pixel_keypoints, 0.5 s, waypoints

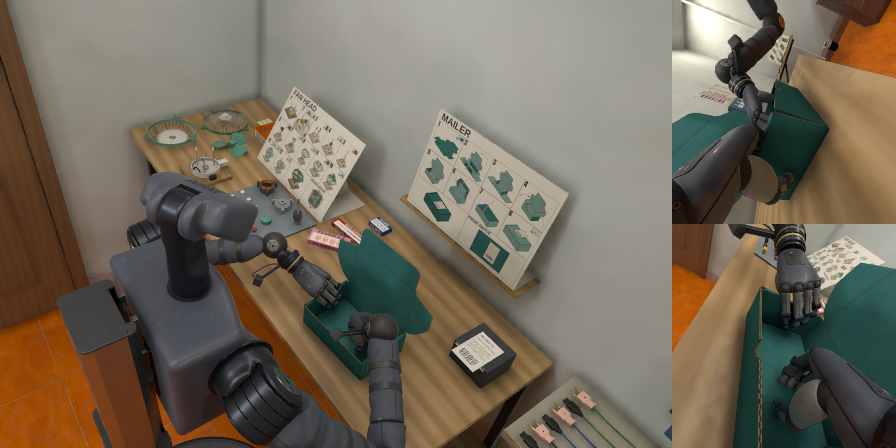R 53 317 1462, -8 74 67, -21 -67 72, 22, tips 15 31 123, 20 67 124, 4 68 124, -13 70 121, -28 73 109. L -20 219 1543, 53 59 61, -52 -34 78, 6, tips 12 -35 123, 21 -56 124, 4 -57 124, -12 -58 121, -28 -62 109. Base. Camera 1211, 9 -75 -66

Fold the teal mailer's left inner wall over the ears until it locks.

R524641510521696506516673510t500494501i500502501m500501501r500499500 L469573494490604495496613490t500505500i500495500m500495500r500495500l500495500 B500500500
